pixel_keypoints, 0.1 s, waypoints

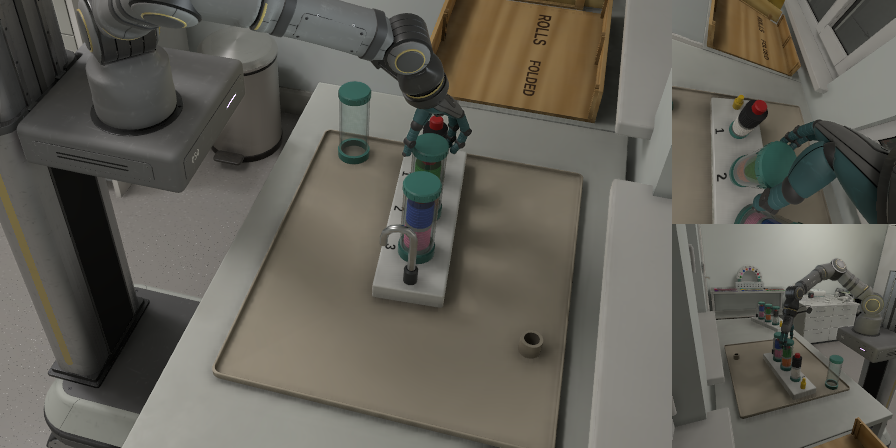R 145 -118 1252, -19 76 62, 89 -14 44, 69, tips 12 -1 105, 20 80 106, 5 80 105. Base. Camera 969, 0 -71 -70

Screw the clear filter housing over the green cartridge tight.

R607269502584396481602360508t500500500i500500500m500500500 B500500500
